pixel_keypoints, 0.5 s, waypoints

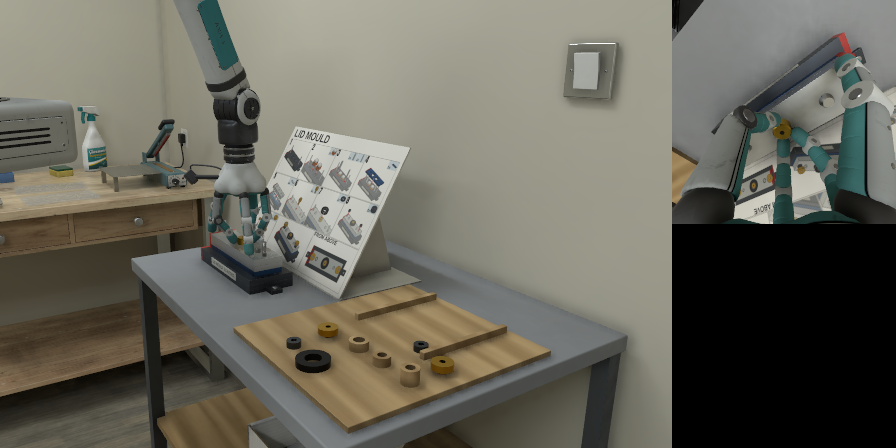R -186 22 1208, 0 96 27, 84 -15 53, 21, tips 0 -20 146, 89 -29 145, 10 13 147, -12 15 147, -91 -30 145. Base. Camera 413, 1 -97 -26

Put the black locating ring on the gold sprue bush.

R407400462395495459424489468t500489500i514496492m507510499r494509499l487496492 B500500500
